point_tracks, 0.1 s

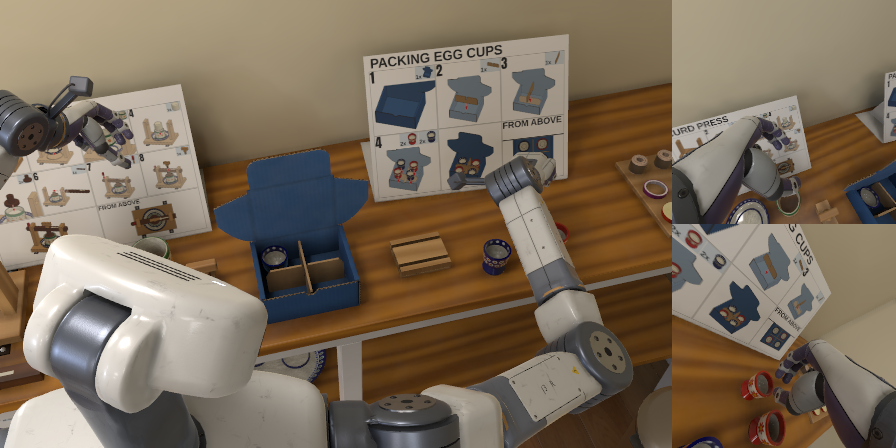R 363 -57 1310, 34 50 79, 26 -86 44, 12, tips 15 34 124, 23 61 125, 6 60 125, -10 40 66, -21 39 60. L -350 -124 1136, 51 48 71, 24 72 -66, 50, tips 15 -14 125, 24 -79 126, 6 -79 125, -10 -40 66, -22 -40 60. Base. Camera 1065, -3 -67 -74
0: (518.3, 156.4, 1.215)
1: (525.2, 200.2, 1.304)
2: (527.5, 186.1, 1.317)
3: (0.015, 0.034, 0.124)
4: (0.023, 0.061, 0.125)
5: (0.006, 0.060, 0.125)
6: (-0.010, 0.040, 0.066)
7: (-0.021, 0.039, 0.060)
10: (64.1, 103.1, 1.051)
11: (122.6, 161.3, 1.113)
12: (121.2, 133.9, 1.159)
13: (0.015, -0.014, 0.125)
14: (0.024, -0.079, 0.126)
15: (0.006, -0.079, 0.125)
16: (-0.010, -0.040, 0.066)
17: (-0.022, -0.040, 0.060)
base: (0.000, 0.000, 0.000)

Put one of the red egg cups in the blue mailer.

0: (523.8, 161.8, 1.230)
1: (530.9, 204.8, 1.318)
2: (533.3, 190.8, 1.332)
3: (0.014, 0.034, 0.124)
4: (0.023, 0.060, 0.125)
10: (64.1, 103.1, 1.050)
11: (122.6, 161.4, 1.113)
12: (121.2, 133.9, 1.159)
13: (0.015, -0.014, 0.124)
14: (0.024, -0.078, 0.125)
16: (-0.010, -0.040, 0.067)
17: (-0.021, -0.039, 0.060)
